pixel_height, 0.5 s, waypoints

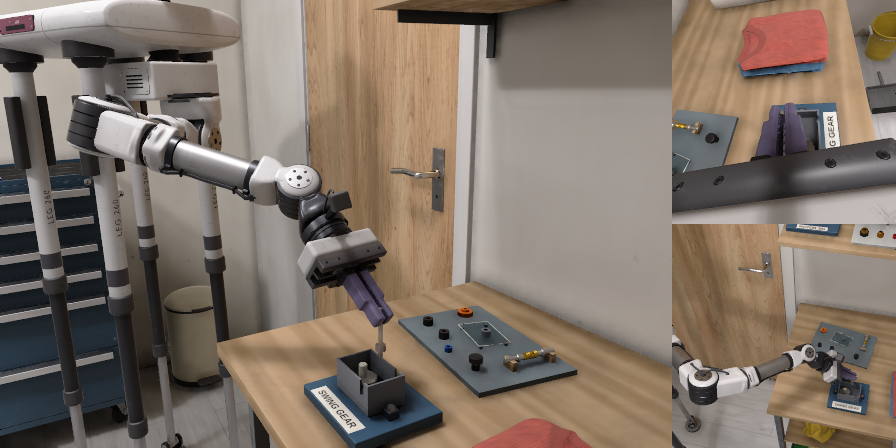R 49 291 646, 48 61 -63, -79 0 -61, 5. Base. Camera 428, -1 25 97, 100 3 0

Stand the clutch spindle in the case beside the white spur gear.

R370329119500496500495 B500500500
